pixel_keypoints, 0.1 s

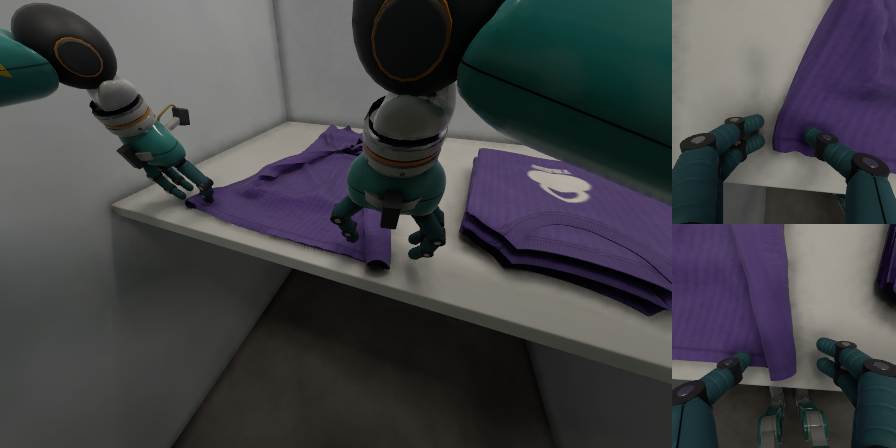R 65 21 308, 9 54 84, 97 14 -19, 68, tips 0 -43 146, 12 41 147, -12 42 147. L -276 -61 438, 4 53 84, 94 28 -22, 40, tips 0 29 145, 12 -28 147, -12 -28 146. Base. Head 10 38. Camera 246, 0 -79 -62

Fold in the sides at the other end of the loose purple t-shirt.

R558428500513514501581528498t500500500i500500500m500500500 L315377505370458506349449503t500500500i500500500m500500500 B500500500
